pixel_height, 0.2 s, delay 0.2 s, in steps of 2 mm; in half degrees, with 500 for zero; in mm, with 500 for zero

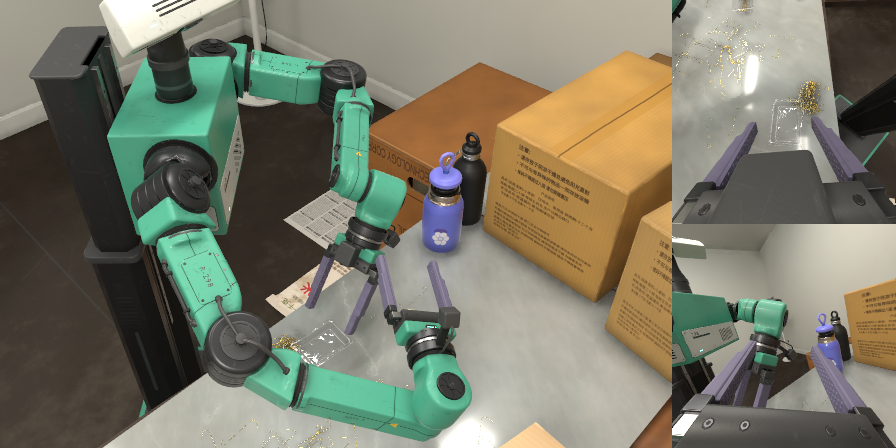R 84 782 774, -13 -13 98, 92 35 17, 80. L -43 910 790, -41 79 -45, -75 -1 66, 80. Camera 1750, -3 66 75, 100 4 0

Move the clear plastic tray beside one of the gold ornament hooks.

R407266485500500500500 L325321416507516491500
